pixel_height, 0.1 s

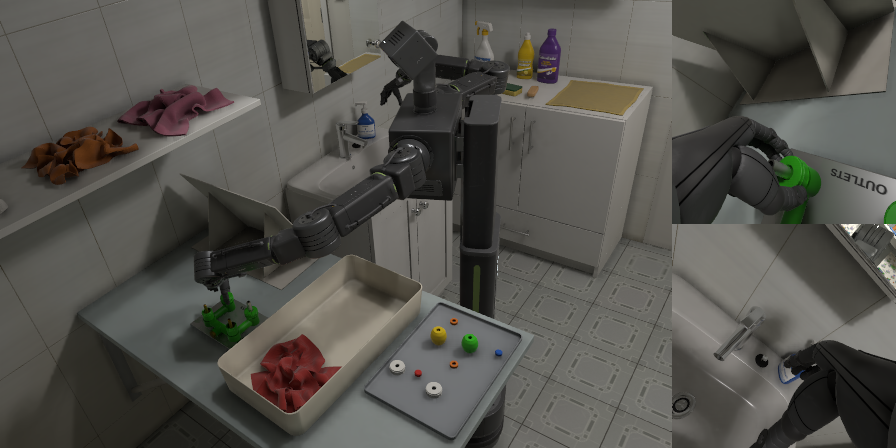R 124 831 2038, 0 100 0, -73 0 68, 81, tips 13 -10 103, 18 89 104, 3 90 105, -11 90 102, -24 88 86. L -421 982 1165, 1 100 -1, 24 -1 -97, 30, tips 14 -18 104, 20 -61 105, 5 -61 105, -8 -33 50, -18 -33 45. Base. Camera 1038, -6 55 83, 99 11 0

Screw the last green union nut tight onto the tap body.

R391104207500500500500t500500500 L226295056502519500485t499483496i499511498m500511497r500499498l500499499 B500500500
